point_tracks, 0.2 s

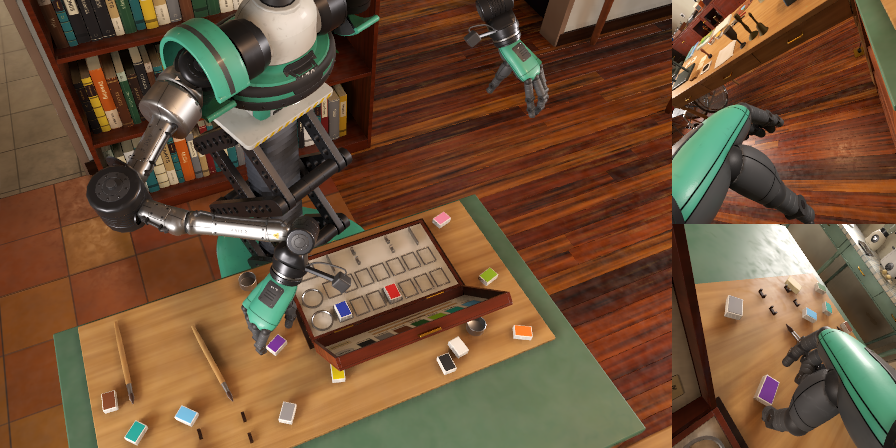R -113 209 1128, -1 61 79, -63 61 -48, 36, tips 15 12 124, 15 82 125, 6 43 74, -10 40 66, -22 39 59. L 407 -287 1396, 1 62 79, -73 -54 43, 96, tips 15 12 123, 21 -106 124, 4 -106 125, -13 -107 122, -28 -104 102. Base. Camera 1075, 0 -61 -79
0: (270.2, 302.5, 1.033)
1: (284.7, 324.8, 1.141)
2: (264.6, 345.7, 1.114)
3: (0.015, 0.012, 0.124)
4: (0.015, 0.082, 0.125)
5: (0.006, 0.043, 0.074)
6: (-0.010, 0.040, 0.066)
7: (-0.022, 0.039, 0.059)
10: (523.3, 55.9, 1.301)
11: (489.9, 88.0, 1.421)
12: (532.6, 110.7, 1.371)
13: (0.015, 0.012, 0.123)
14: (0.021, -0.106, 0.124)
15: (0.004, -0.106, 0.125)
16: (-0.013, -0.107, 0.122)
17: (-0.028, -0.104, 0.102)
base: (0.000, 0.000, 0.000)

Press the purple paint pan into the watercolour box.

0: (270.5, 302.9, 1.034)
1: (285.0, 325.3, 1.142)
2: (265.0, 346.1, 1.115)
3: (0.016, 0.011, 0.124)
7: (-0.021, 0.039, 0.059)
10: (523.5, 55.8, 1.301)
11: (490.1, 87.9, 1.421)
12: (532.7, 110.6, 1.371)
